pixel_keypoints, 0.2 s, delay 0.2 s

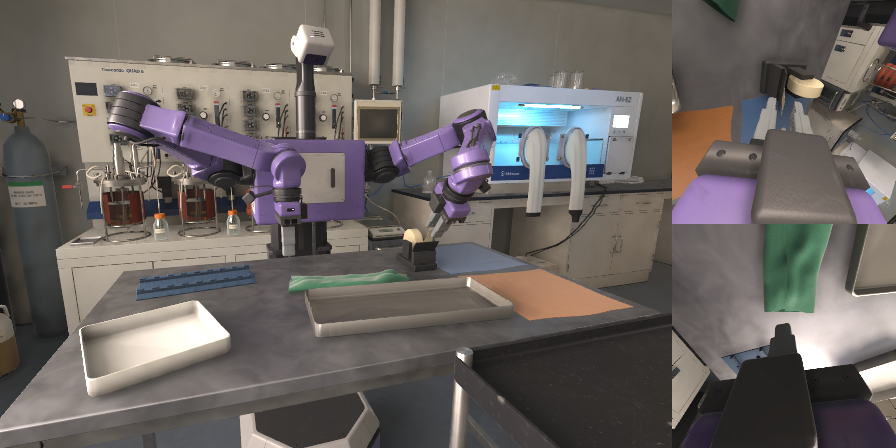R -115 64 889, 1 98 20, 28 19 -94, 0. L 257 11 947, -18 64 74, -22 -76 61, 23. Base. Camera 330, 0 -98 -20

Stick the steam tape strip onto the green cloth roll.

R450465500 L614460507
